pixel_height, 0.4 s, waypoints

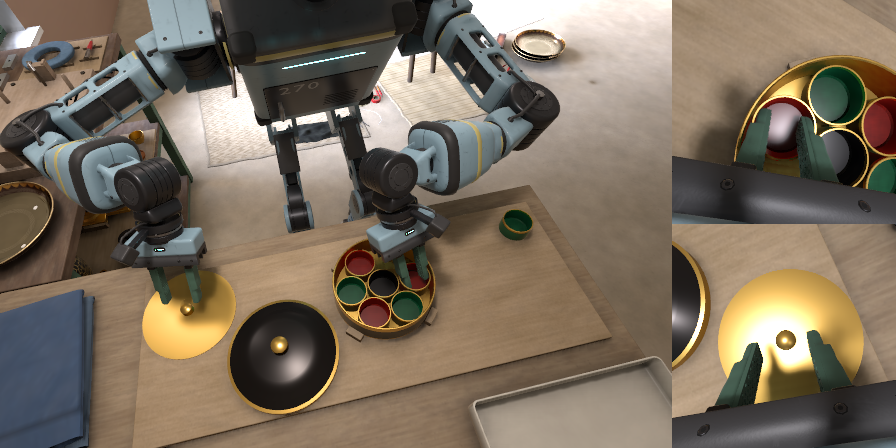R -306 608 279, 1 87 -49, -100 0 -2, 44. L 108 623 313, 25 87 -43, -88 1 -48, 26. Camera 671, -4 82 57, 100 5 0

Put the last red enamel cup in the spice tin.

R180294063 L413276044500500500504
